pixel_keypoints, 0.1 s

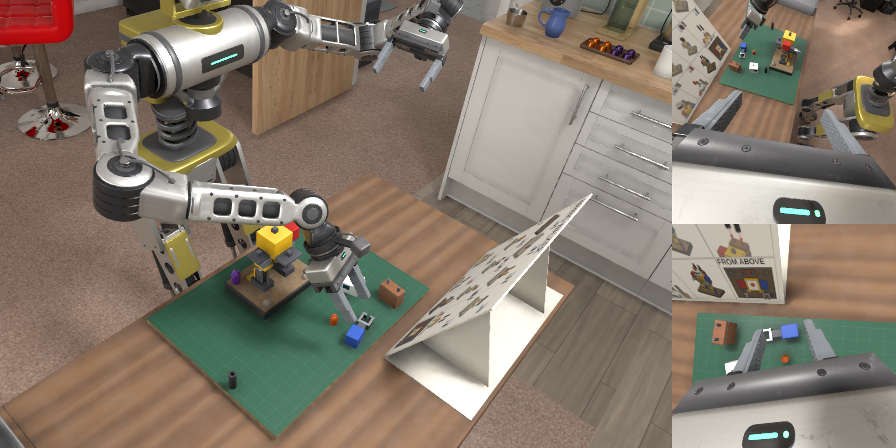R 37 146 1009, 41 82 39, -42 56 -72, 54. L 143 -329 1228, -52 84 -15, -82 -43 38, 110. Base. Camera 1666, 10 -76 -64

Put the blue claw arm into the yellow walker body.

R492550510527609508510648508 L589215500
